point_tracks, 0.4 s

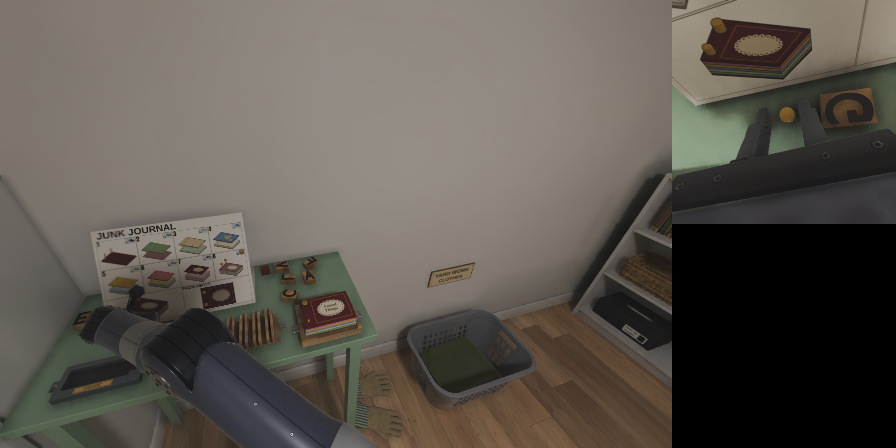R -539 300 776, -22 38 90, 94 -18 30, 32. Base. Camera 696, 0 -85 -53
0: (128.6, 325.8, 0.667)
1: (137.9, 329.7, 0.768)
2: (158.6, 324.4, 0.783)
base: (0.000, 0.000, 0.000)

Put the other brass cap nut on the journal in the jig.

0: (131.3, 329.7, 0.678)
1: (146.2, 331.4, 0.783)
2: (154.2, 329.4, 0.789)
